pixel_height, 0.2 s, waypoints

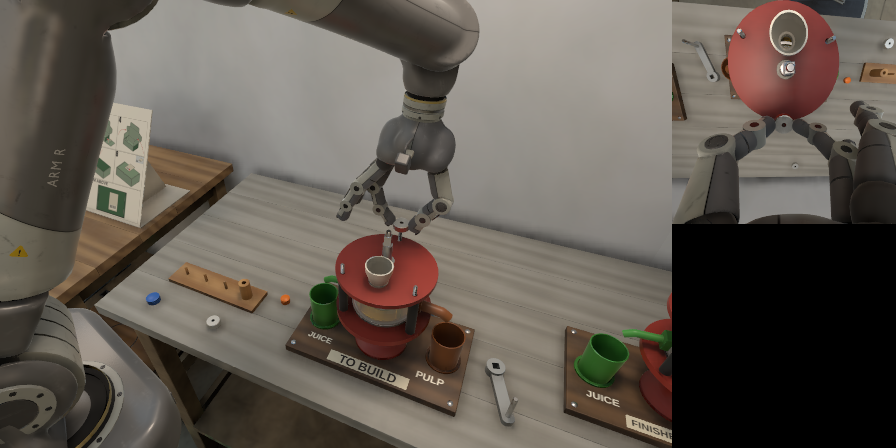R 102 407 536, -9 99 -7, -91 -5 42, 22, tips 0 -24 176, 30 95 176, 0 22 178, -30 97 176. Base. Camera 658, -2 61 79, 100 3 0

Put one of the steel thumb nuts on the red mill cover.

R402218248500500500486t500507498i500500500m500489497r500500500 B500500500
